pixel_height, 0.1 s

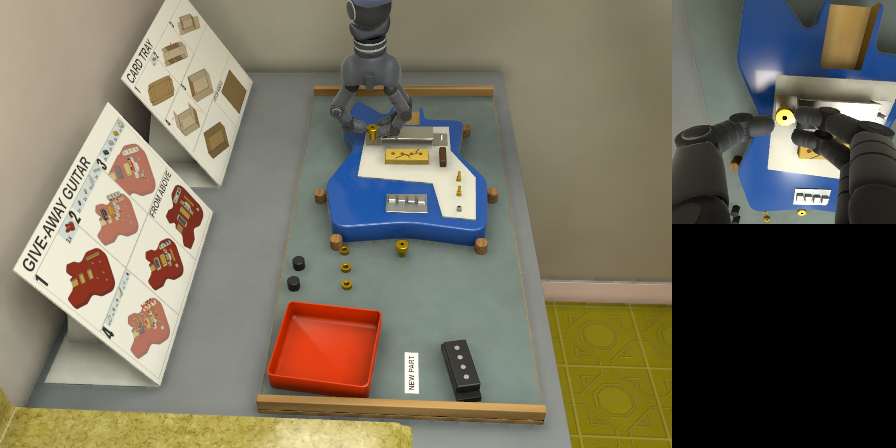R 35 829 1194, 1 100 0, 100 -1 -8, 21, tips 0 -23 159, 15 21 160, -15 20 160. Base. Camera 911, -3 67 74, 100 5 0

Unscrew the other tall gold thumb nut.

R370130081500550500499t500500500i500500500m500500500
